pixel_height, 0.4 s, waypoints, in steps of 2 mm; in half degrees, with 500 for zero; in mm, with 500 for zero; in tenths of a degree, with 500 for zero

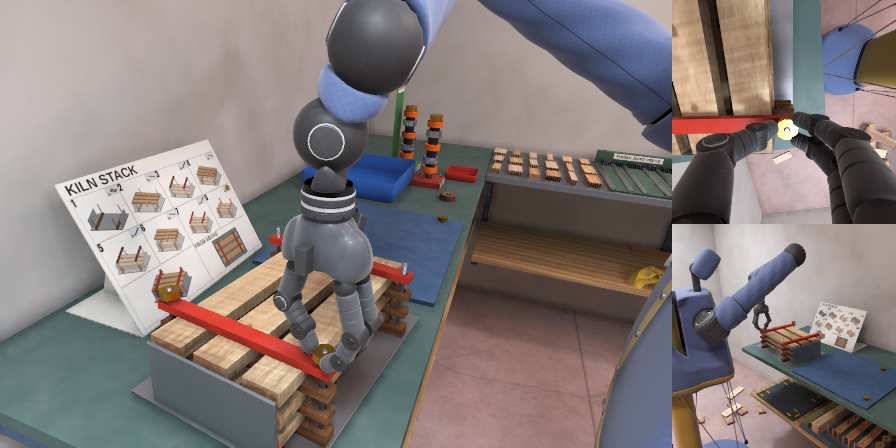R 0 358 460, 0 100 0, 83 0 -55, 16, tips 0 -19 176, 15 19 178, -15 20 178. Base. Camera 1372, 2 39 92, 100 -5 0

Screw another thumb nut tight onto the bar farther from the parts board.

R323344507501591501485t500520491i500485494m500483493 B500500500
